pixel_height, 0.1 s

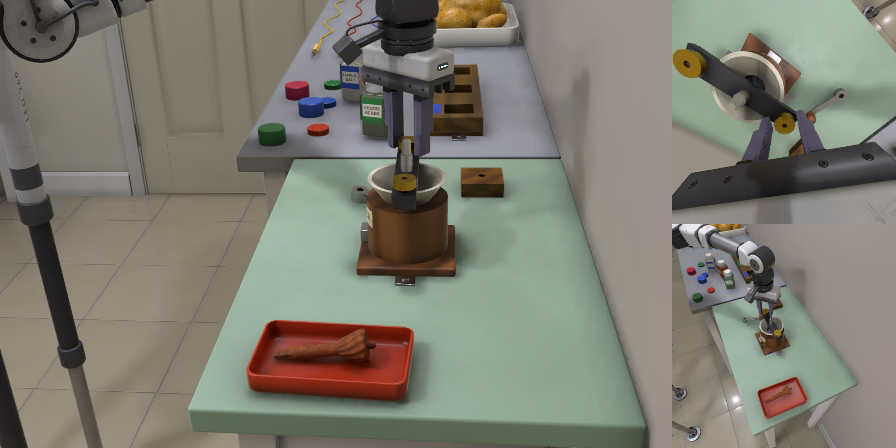R 74 383 998, 0 100 0, -67 0 74, 34. Camera 512, -2 44 90, 100 5 0

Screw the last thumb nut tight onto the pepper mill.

R408140129500500500466
